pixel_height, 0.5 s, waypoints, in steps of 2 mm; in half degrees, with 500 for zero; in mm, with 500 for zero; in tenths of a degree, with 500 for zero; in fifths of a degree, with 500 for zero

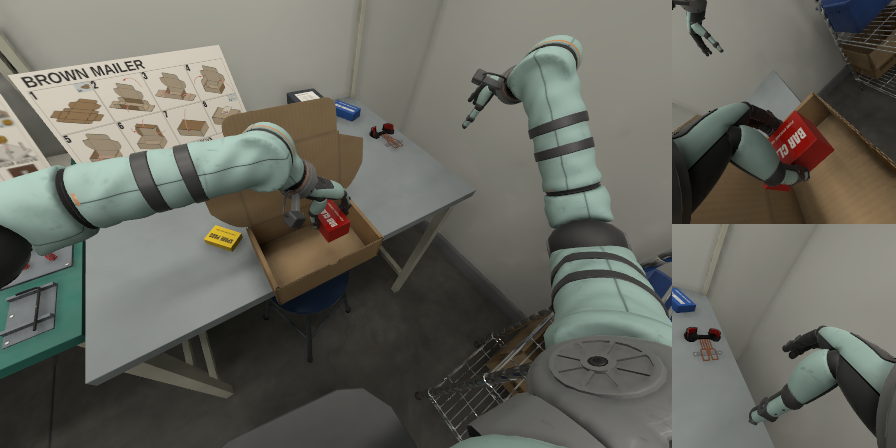R 343 257 580, -13 93 33, 38 -26 89, 79, tips 13 -6 104, 18 85 105, 3 85 105. L 14 374 317, 4 100 1, -84 4 -54, 44, tips 13 -11 105, 18 -67 105, 3 -68 105. Base. Head -22 40. Camera 1294, 6 77 63, 100 -7 0

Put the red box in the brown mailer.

R469110519500500500499t500500500i500499500m500500500 L337234424501504499486t502469492i499520496m500511498 B500500500
